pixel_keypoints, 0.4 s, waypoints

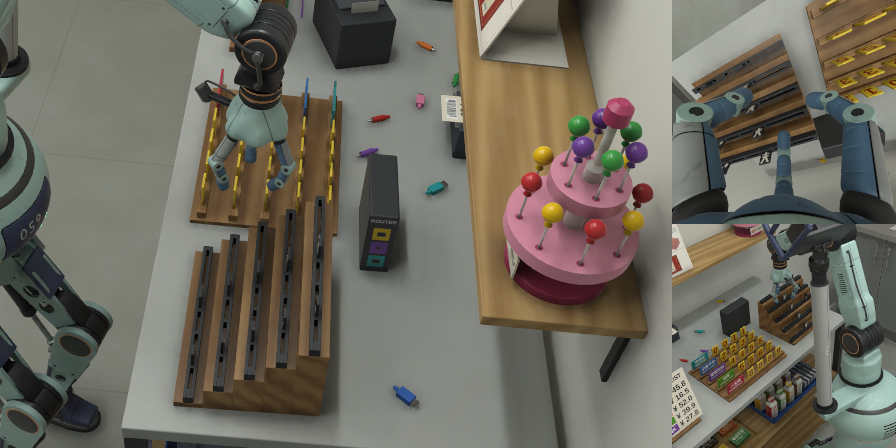R -129 -79 1529, -14 68 72, 82 -33 47, 65, tips 0 -48 147, 32 18 147, -32 18 147. Base. Camera 2132, 11 -67 -73

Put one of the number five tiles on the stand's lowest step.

R436300560412389564445380550t500519500i489494500m511494500
